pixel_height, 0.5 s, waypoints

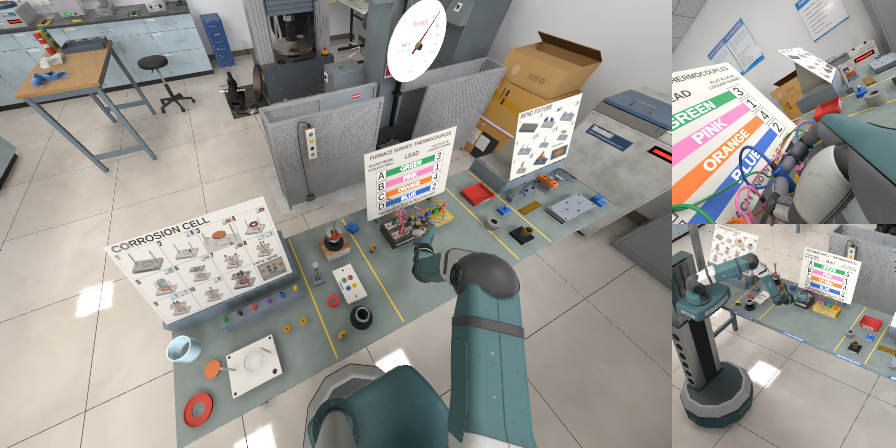R 313 730 531, -40 25 88, 90 -6 42, 2, tips 18 34 106, 19 56 108, 7 45 63. Base. Head 65 55. Camera 848, 0 82 57, 100 0 0

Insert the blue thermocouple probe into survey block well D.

R412219111500500500498t501504498i501495497m500500499
